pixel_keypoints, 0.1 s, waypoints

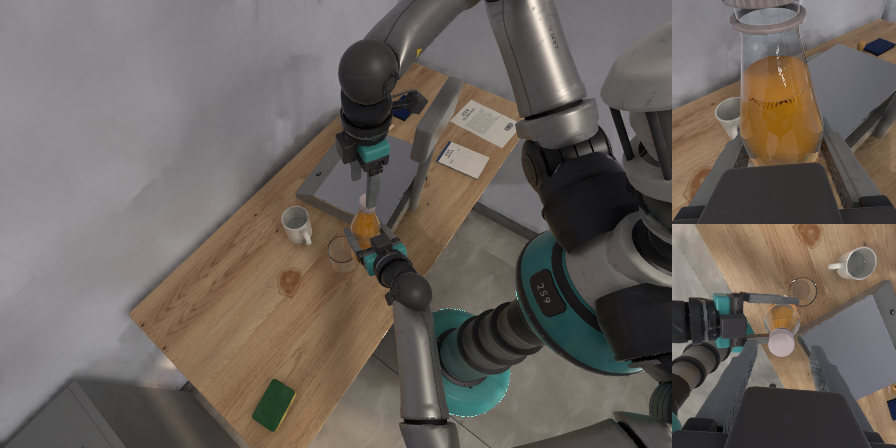R 49 -64 582, 5 49 87, -37 -80 47, 54. L 60 9 738, -28 -47 84, 93 -33 13, 60. Camera 893, -6 -49 -87

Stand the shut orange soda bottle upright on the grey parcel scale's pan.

R528373504534467506519425500 L548548498541496497511512498
